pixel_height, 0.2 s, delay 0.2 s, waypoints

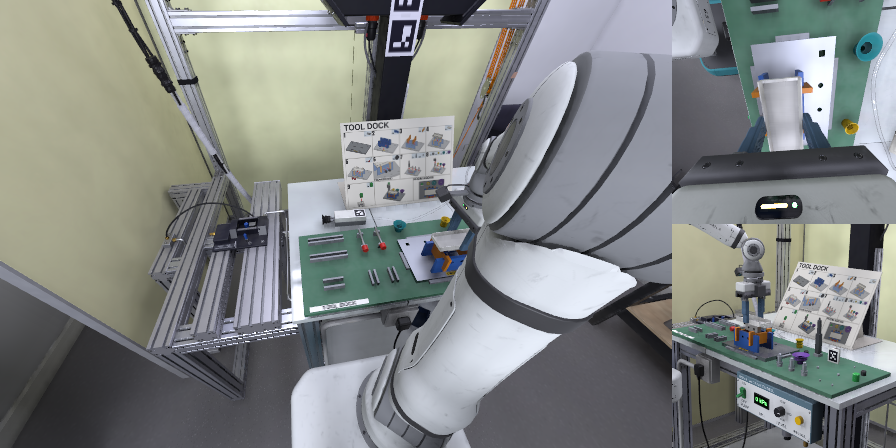R 317 439 405, 1 100 0, -16 0 99, 51. Camera 562, 0 69 72, 100 0 0

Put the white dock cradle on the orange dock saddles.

R456239112500501501490
